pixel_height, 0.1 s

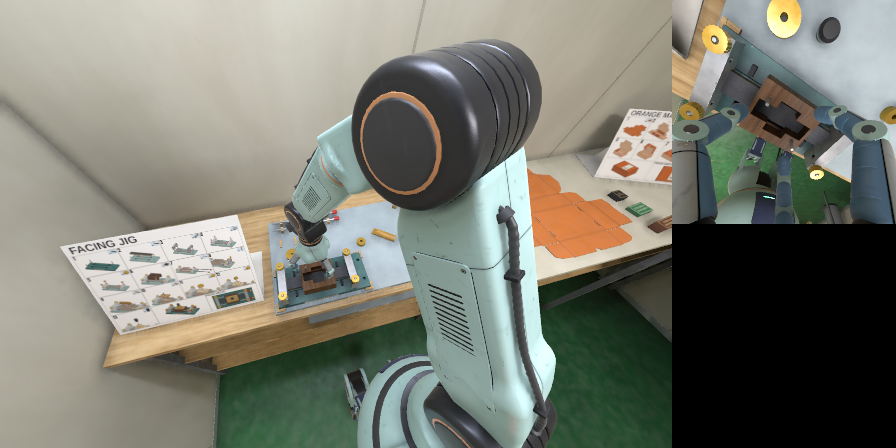R -64 620 323, 0 100 1, 95 0 31, 83, tips 0 -53 147, 40 23 147, -42 24 147. Base. Camera 734, 0 79 61, 100 0 0

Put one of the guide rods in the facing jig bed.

R314257118500484500483t500507500i490494500m510494500 B500500500
